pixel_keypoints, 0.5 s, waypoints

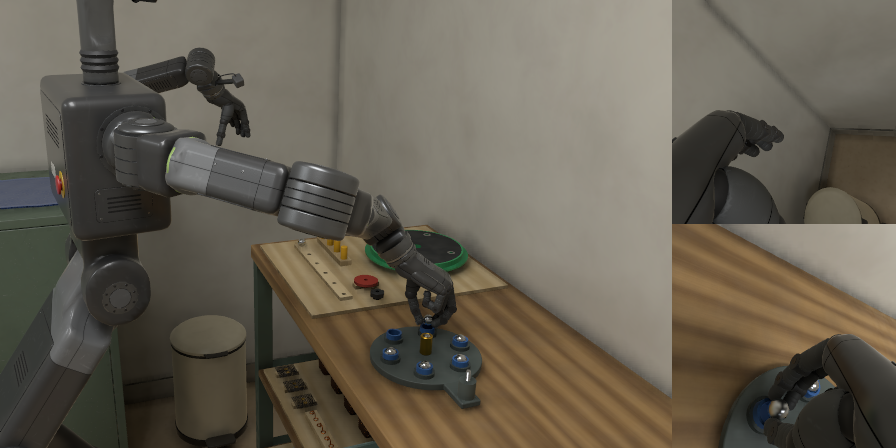R 171 176 1318, -2 94 34, 100 5 -7, 14, tips 15 33 124, 23 62 125, 6 61 125, -11 42 57, -22 41 52. L -274 -232 1880, -3 94 35, -49 29 -82, 96, tips 15 12 123, 21 -106 124, 4 -106 125, -13 -107 122, -28 -104 102. Base. Camera 668, 3 -94 -35

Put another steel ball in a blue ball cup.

R594554501579641502600642501t500497500i500503500m500503500r500500500l501499501 L396302500 B500500500
